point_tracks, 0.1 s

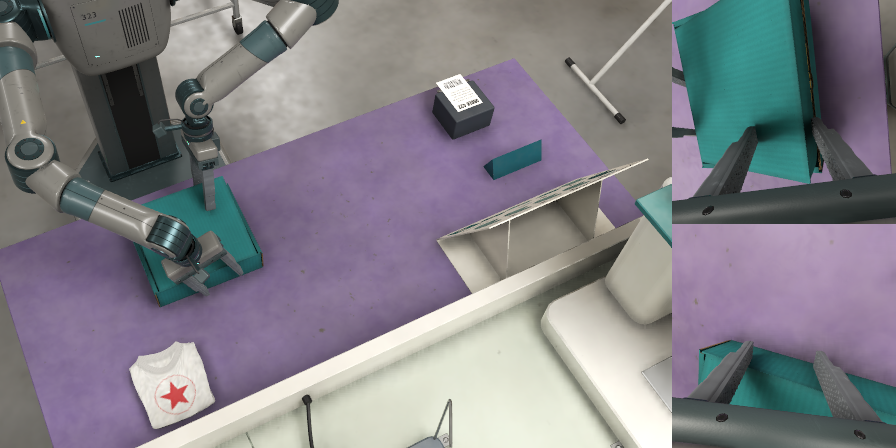R -264 128 1858, 29 40 87, -85 53 4, 80. L -312 -67 1914, -2 79 61, -43 -56 71, 72. Base. Camera 1669, 2 -55 -84
0: (197.4, 259.9, 1.753)
1: (238.6, 267.2, 1.856)
2: (201.7, 290.1, 1.860)
10: (199.0, 151.7, 1.841)
11: (197.4, 184.4, 1.947)
12: (209.8, 205.0, 1.881)
base: (0.000, 0.000, 0.000)

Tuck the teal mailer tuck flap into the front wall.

0: (197.5, 259.8, 1.754)
1: (238.5, 266.7, 1.857)
2: (201.8, 289.8, 1.861)
10: (200.0, 154.2, 1.838)
11: (197.9, 185.7, 1.945)
12: (210.1, 206.7, 1.884)
